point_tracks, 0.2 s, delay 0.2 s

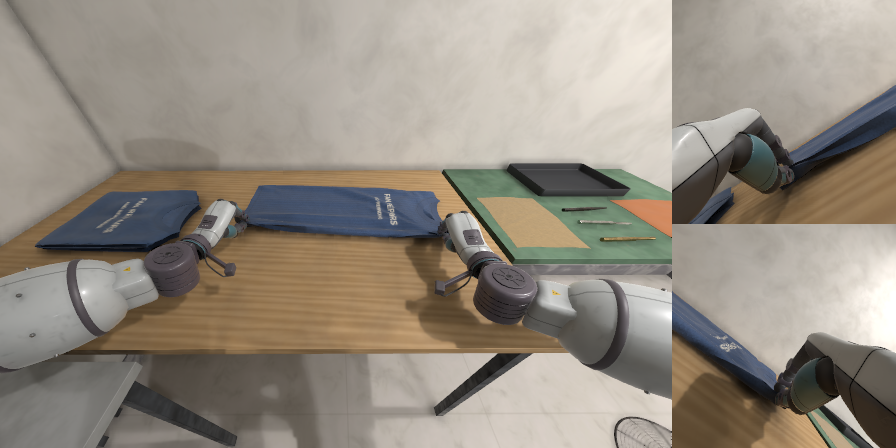R 313 25 639, 15 6 99, -3 -100 6, 0, tips 21 47 154, 31 63 155, 5 62 155. L -286 -9 681, 7 5 100, -6 100 -5, 0, tips 23 -46 153, 30 -64 155, 6 -60 153. Base. Head 0 40. Camera 470, 0 -76 -64
0: (461.8, 230.9, 0.521)
1: (444.9, 235.3, 0.639)
2: (444.4, 228.3, 0.640)
3: (0.021, 0.047, 0.154)
4: (0.031, 0.063, 0.155)
5: (0.005, 0.062, 0.155)
10: (217.7, 216.7, 0.561)
11: (240.8, 223.2, 0.680)
12: (241.3, 216.6, 0.681)
13: (0.023, -0.046, 0.153)
14: (0.030, -0.064, 0.155)
15: (0.006, -0.060, 0.153)
base: (0.000, 0.000, 0.000)
head: (-0.001, 0.700)

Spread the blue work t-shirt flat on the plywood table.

0: (461.8, 230.8, 0.520)
1: (445.0, 237.6, 0.638)
2: (444.3, 226.0, 0.640)
3: (0.021, 0.038, 0.154)
4: (0.030, 0.078, 0.156)
5: (0.005, 0.079, 0.156)
10: (217.6, 216.7, 0.561)
11: (240.5, 224.5, 0.680)
12: (241.3, 215.4, 0.681)
13: (0.022, -0.039, 0.153)
14: (0.030, -0.076, 0.156)
15: (0.006, -0.074, 0.153)
